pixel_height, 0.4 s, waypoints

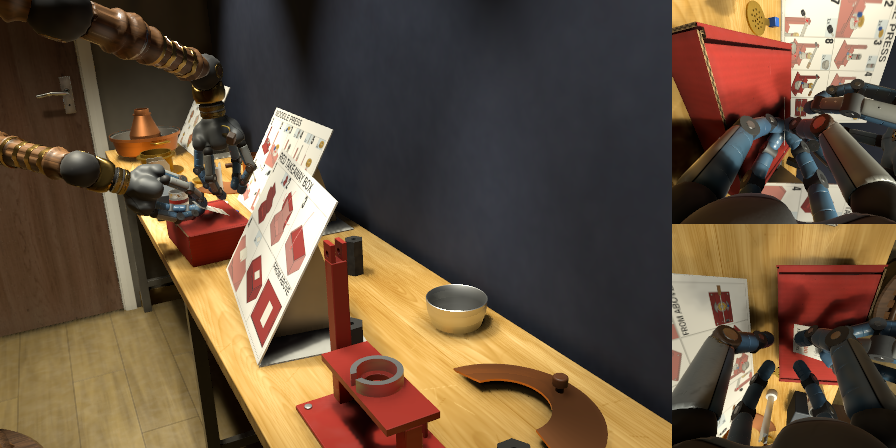R -289 428 1509, 7 100 4, -95 6 30, 48, tips 0 -33 179, 34 0 179, 0 34 179, -33 0 179. L -360 458 1476, 78 47 41, -3 -63 77, 4, tips 0 12 178, 11 0 178, -1 -11 177, -12 1 178. Base. Camera 566, -2 34 94, 100 6 0

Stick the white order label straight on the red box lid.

R223202102500500500501t500500500i500500500m500499500r500500500 L198206103500500500496t500495497i494500497m501506497r506500497 B500500500
